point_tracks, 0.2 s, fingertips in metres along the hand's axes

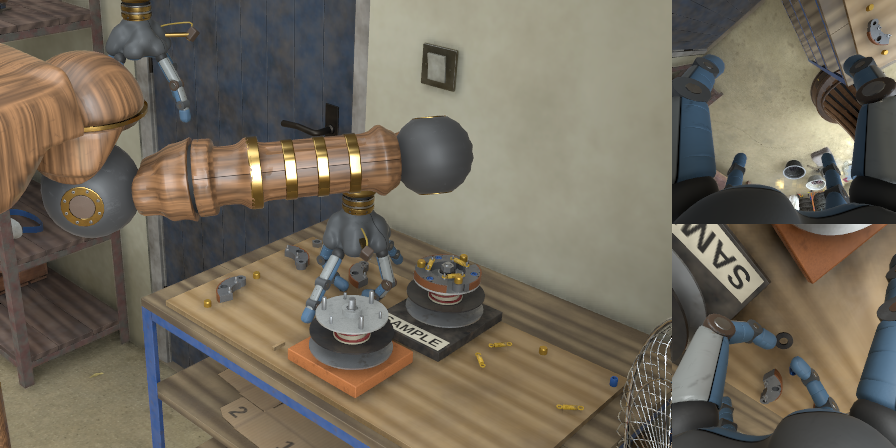R 37 134 1730, -2 90 43, -79 -28 54, 35, tips 0 -27 163, 146 0 157, 0 27 163, -146 0 157. L -400 -247 1862, -3 90 43, 87 24 -44, 195, tips 0 110 179, 110 0 179, 0 -110 179, -110 0 179. Camera 900, 2 -90 -43
0: (356.1, 236.9, 1.678)
1: (365.5, 297.4, 1.715)
2: (342.7, 288.3, 1.745)
3 thumb: (0.000, -0.027, 0.163)
4 index: (0.146, 0.000, 0.157)
5 middle: (0.000, 0.027, 0.163)
6 ring: (-0.146, 0.000, 0.157)
10: (138.0, 46.6, 1.811)
11: (183.0, 113.2, 1.815)
12: (102.9, 94.7, 1.910)
13 thumb: (0.000, 0.110, 0.179)
14 index: (0.110, 0.000, 0.179)
15 middle: (0.000, -0.110, 0.179)
16 ring: (-0.110, 0.000, 0.179)

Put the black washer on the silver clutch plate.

0: (356.2, 241.2, 1.682)
1: (365.8, 301.4, 1.718)
2: (342.8, 292.2, 1.748)
3 thumb: (0.000, -0.027, 0.162)
6 ring: (-0.145, 0.000, 0.158)
10: (137.9, 46.5, 1.811)
11: (182.9, 113.1, 1.814)
12: (102.8, 94.7, 1.910)
